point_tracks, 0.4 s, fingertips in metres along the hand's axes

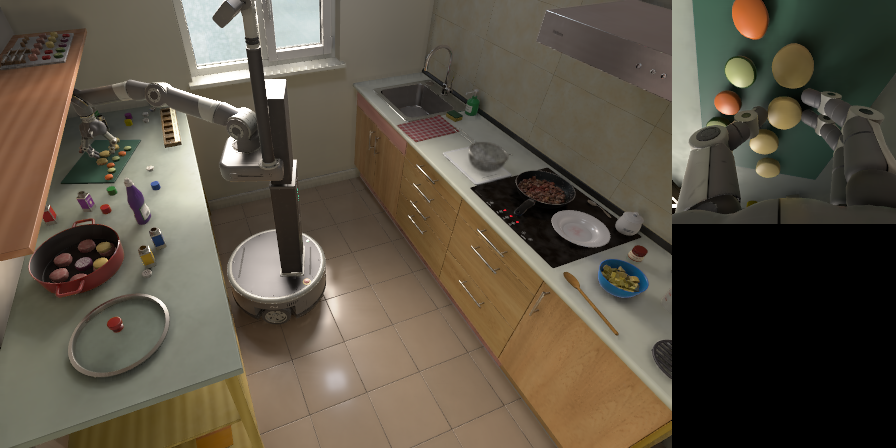R -1180 -369 1971, -1 73 69, -96 18 -20, 46, tips 0 -35 175, 30 31 177, 0 34 178, -30 110 168. Base. Camera 1122, 0 -73 -68
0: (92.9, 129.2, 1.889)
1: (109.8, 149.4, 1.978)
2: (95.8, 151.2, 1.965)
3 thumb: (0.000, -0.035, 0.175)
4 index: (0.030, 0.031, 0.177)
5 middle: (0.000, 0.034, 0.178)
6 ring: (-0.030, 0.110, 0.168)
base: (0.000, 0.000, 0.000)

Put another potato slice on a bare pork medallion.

0: (92.9, 126.4, 1.861)
1: (106.4, 147.8, 1.948)
2: (95.1, 148.4, 1.935)
3 thumb: (0.000, -0.031, 0.175)
4 index: (0.030, 0.029, 0.177)
5 middle: (0.000, 0.029, 0.177)
6 ring: (-0.030, 0.101, 0.173)
